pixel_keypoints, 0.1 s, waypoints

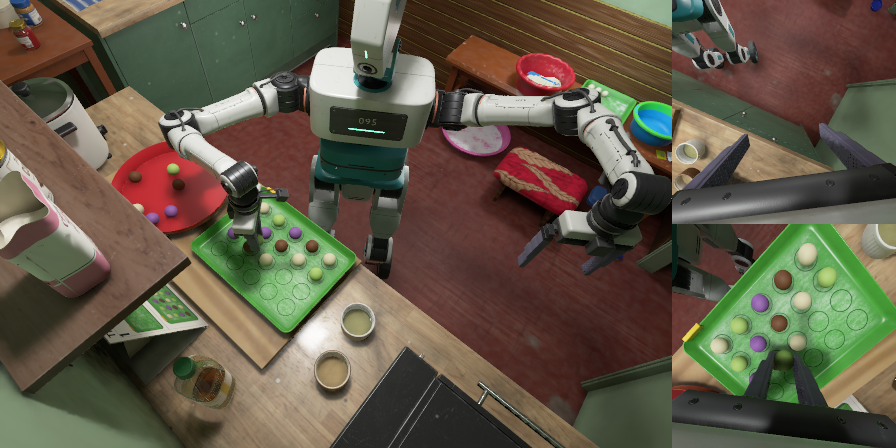R -213 42 1000, -4 53 85, -4 85 -53, 33. L 478 88 815, -4 53 85, 99 12 -4, 128. Base. Camera 989, 4 -53 -85

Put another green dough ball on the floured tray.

R427507485434530484432553487 L750517499 B501500500
